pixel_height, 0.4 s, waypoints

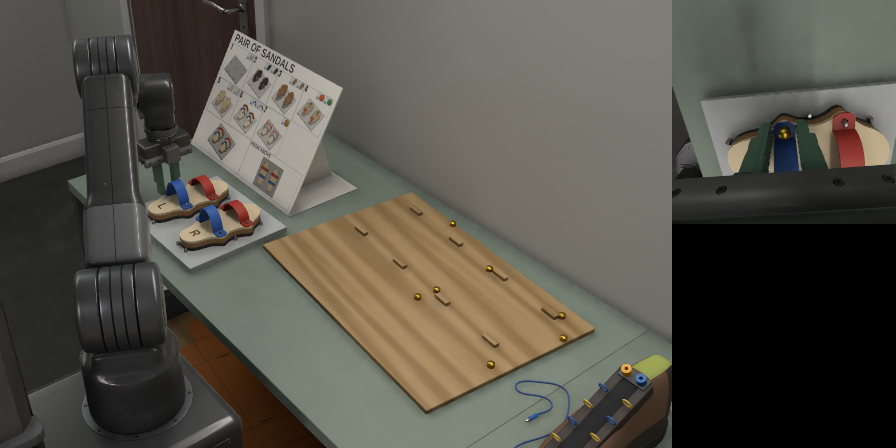R -374 1016 1681, 0 100 0, 78 0 62, 25. Base. Camera 1071, 0 55 83, 100 1 0

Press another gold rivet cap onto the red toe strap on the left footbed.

R174167104500500500500 B500500500
